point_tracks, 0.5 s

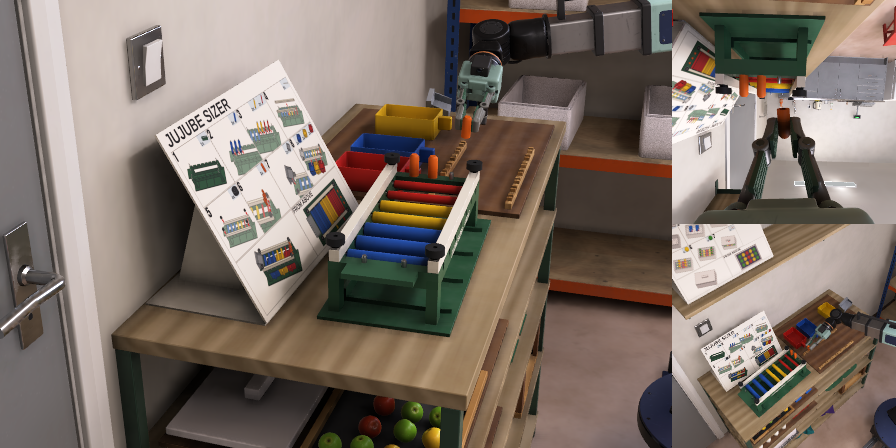R 226 -178 1651, -28 70 -66, 96 17 -23, 15. Base. Camera 1526, -1 -91 -41
0: (480.0, 77.5, 1.730)
1: (457.0, 117.9, 1.655)
2: (477.2, 120.9, 1.647)
base: (0.000, 0.000, 0.000)

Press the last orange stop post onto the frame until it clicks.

0: (464.6, 110.3, 1.702)
1: (446.4, 144.6, 1.612)
2: (458.3, 145.6, 1.606)
